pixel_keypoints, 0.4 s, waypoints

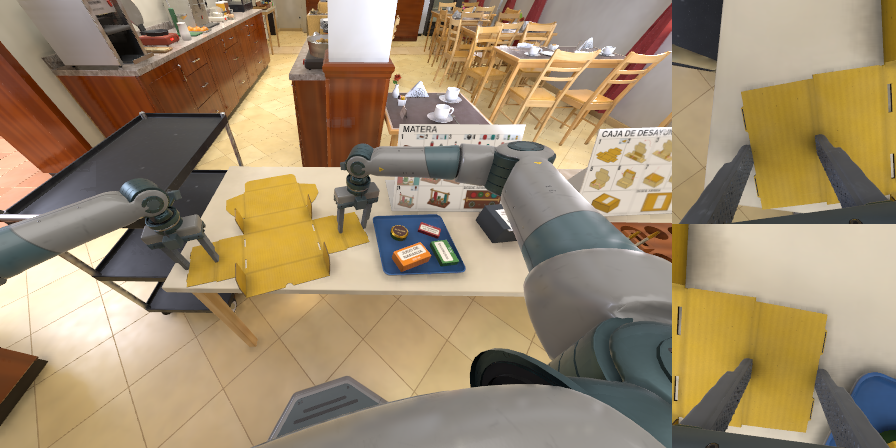R 56 8 789, -4 67 74, 96 -19 22, 75. L -413 113 695, 3 66 75, 95 -24 17, 74. Base. Head -15 48. Camera 607, 0 -67 -74

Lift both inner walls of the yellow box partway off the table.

R507452445497498462521487449 L354498466384536471352544459 B500500500 E501500
